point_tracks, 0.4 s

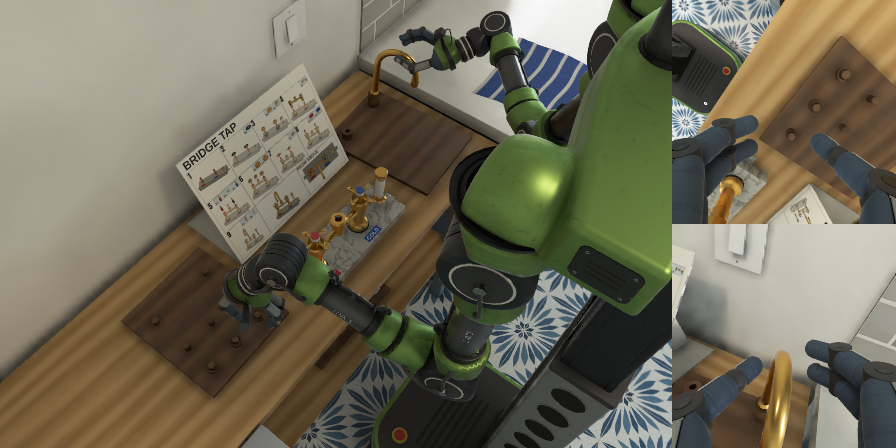R 173 -448 1545, -87 -20 44, 33 -92 22, 38, tips 0 -28 145, 12 27 147, -12 28 146. L -161 184 1192, 0 56 83, -100 -7 5, 46, tips 0 32 145, 12 -31 147, -12 -30 146. Base. Camera 1262, 0 -56 -83
0: (446.8, 52.4, 1.492)
1: (398.8, 58.4, 1.539)
2: (405.6, 39.2, 1.552)
3: (0.000, -0.028, 0.145)
4: (0.012, 0.027, 0.147)
5: (-0.012, 0.028, 0.146)
10: (246.3, 287.1, 1.092)
11: (237.4, 314.5, 1.193)
12: (270.1, 317.2, 1.190)
13: (0.000, 0.032, 0.145)
14: (0.012, -0.031, 0.147)
15: (-0.012, -0.030, 0.146)
base: (0.000, 0.000, 0.000)

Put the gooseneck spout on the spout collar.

0: (438.2, 57.1, 1.515)
1: (391.3, 62.3, 1.562)
2: (397.7, 44.1, 1.574)
3: (0.000, -0.027, 0.145)
4: (0.012, 0.026, 0.147)
5: (-0.012, 0.026, 0.146)
10: (246.2, 287.0, 1.093)
11: (237.3, 314.4, 1.193)
12: (270.1, 317.1, 1.190)
15: (-0.012, -0.031, 0.146)
